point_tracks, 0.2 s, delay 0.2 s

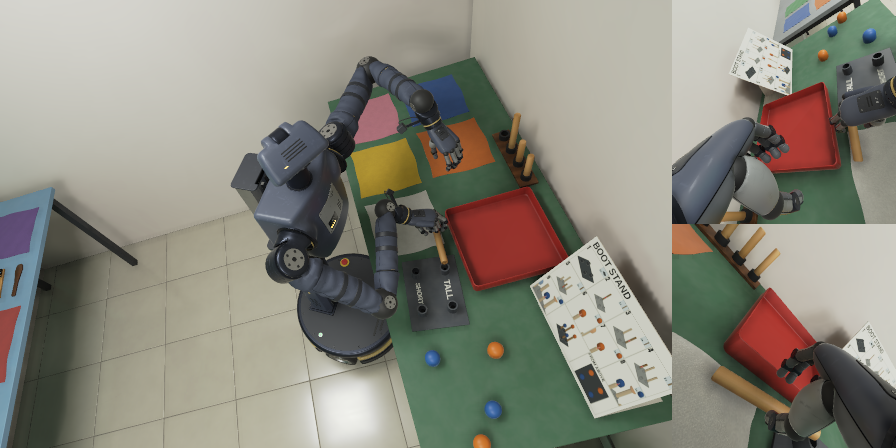R 347 21 1577, 47 60 65, 88 -36 -31, 44, tips 15 18 125, 24 77 125, 6 76 126, -10 40 66, -22 39 60. L 356 -209 1483, 21 50 84, -58 -63 52, 50, tips 14 -14 124, 21 -79 126, 4 -79 125, -12 -80 122, -28 -82 110. Base. Camera 1489, -21 -50 -84
0: (421.0, 207.9, 1.499)
1: (424.1, 231.9, 1.587)
2: (441.1, 225.6, 1.568)
3: (0.015, 0.018, 0.125)
4: (0.024, 0.077, 0.125)
5: (0.006, 0.076, 0.126)
6: (-0.010, 0.040, 0.066)
7: (-0.022, 0.039, 0.060)
10: (440.9, 136.9, 1.382)
11: (434.2, 154.7, 1.501)
12: (448.8, 166.4, 1.465)
13: (0.014, -0.014, 0.124)
14: (0.021, -0.079, 0.126)
15: (0.004, -0.079, 0.125)
16: (-0.012, -0.080, 0.122)
17: (-0.028, -0.082, 0.110)
base: (0.000, 0.000, 0.000)

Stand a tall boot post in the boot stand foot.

0: (424.2, 214.5, 1.521)
1: (427.1, 237.7, 1.609)
2: (443.9, 231.5, 1.589)
4: (0.024, 0.076, 0.126)
5: (0.006, 0.077, 0.126)
6: (-0.010, 0.040, 0.065)
10: (440.9, 136.9, 1.382)
11: (434.1, 154.8, 1.502)
12: (448.8, 166.5, 1.465)
13: (0.015, -0.014, 0.124)
14: (0.021, -0.079, 0.125)
